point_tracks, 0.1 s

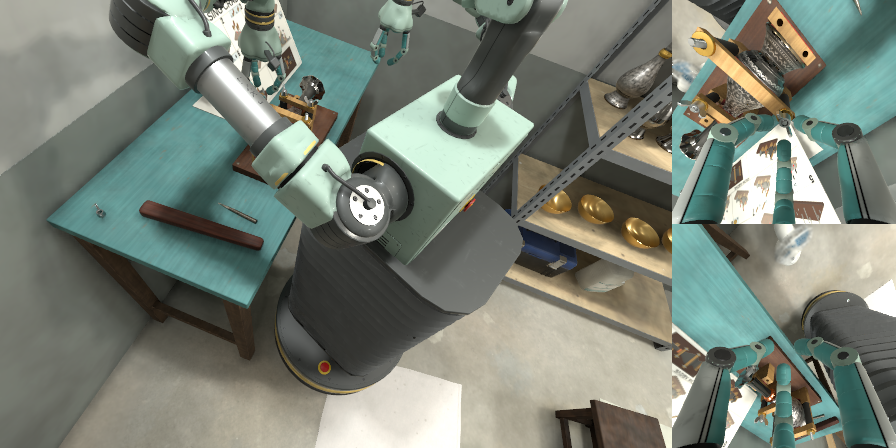R 137 -482 936, -18 53 83, 10 85 -52, 28, tips 0 -22 147, 19 11 147, -19 11 147. L -186 -337 798, -18 54 82, -56 64 -54, 27, tips 0 21 147, 19 -11 147, -19 -11 146. Base. Camera 1522, 18 -53 -83
0: (396.6, 11.7, 0.837)
1: (381.0, 51.4, 0.949)
2: (383.9, 61.0, 0.924)
3: (0.000, -0.022, 0.147)
4: (0.019, 0.011, 0.147)
5: (-0.019, 0.011, 0.147)
10: (258.9, 36.8, 0.699)
11: (252.8, 89.9, 0.785)
12: (265.8, 82.1, 0.810)
13: (0.000, 0.021, 0.147)
14: (0.019, -0.011, 0.147)
15: (-0.019, -0.011, 0.146)
base: (0.000, 0.000, 0.000)

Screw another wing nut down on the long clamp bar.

0: (396.4, 11.7, 0.837)
1: (380.9, 51.4, 0.949)
2: (383.7, 61.0, 0.924)
3: (0.000, -0.021, 0.146)
4: (0.018, 0.010, 0.146)
10: (258.7, 45.8, 0.715)
11: (252.4, 96.5, 0.801)
12: (265.7, 89.4, 0.825)
13: (0.000, 0.020, 0.147)
14: (0.017, -0.010, 0.147)
15: (-0.017, -0.010, 0.146)
